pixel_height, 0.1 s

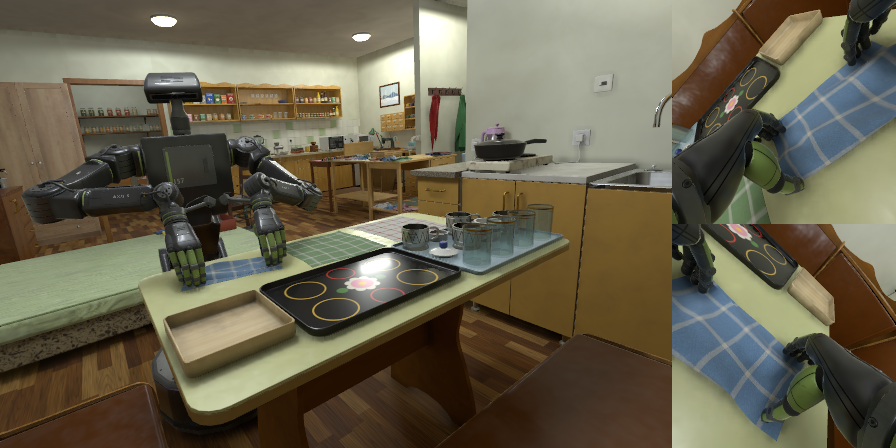R -389 314 859, 0 100 -1, 56 -1 -83, 93, tips 16 -8 124, 21 97 125, 4 101 125, -12 98 122, -28 96 107. L -221 314 960, 1 100 -1, -37 2 93, 77, tips 16 0 124, 21 -92 125, 4 -94 125, -13 -92 122, -27 -90 109. Base. Camera 328, -2 23 97, 100 7 0

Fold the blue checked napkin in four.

R194274010501500501503t499495499i500504500m500506500r500505500l500506497 L266257012501500500504t499501500i500498500m500495500r500498500l499496499 B500500500
